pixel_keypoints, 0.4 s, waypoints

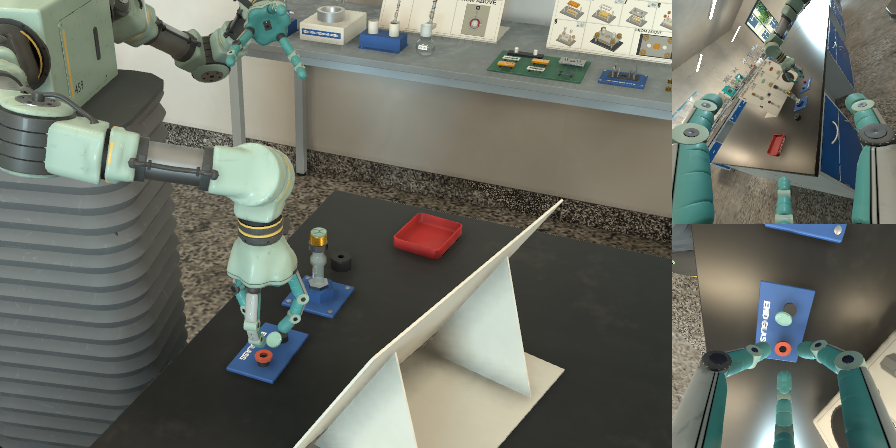R -100 144 1198, 0 87 50, 72 34 -60, 36, tips 0 -26 147, 22 13 146, -22 13 147. L -124 -338 1638, 14 65 -75, -96 27 6, 142, tips 0 82 147, 71 -41 147, -71 -41 147. Base. Camera 785, 0 -87 -50

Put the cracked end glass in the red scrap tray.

R463395542448498537481514543t500500500i500500500m501499500 L430194500 B500500500
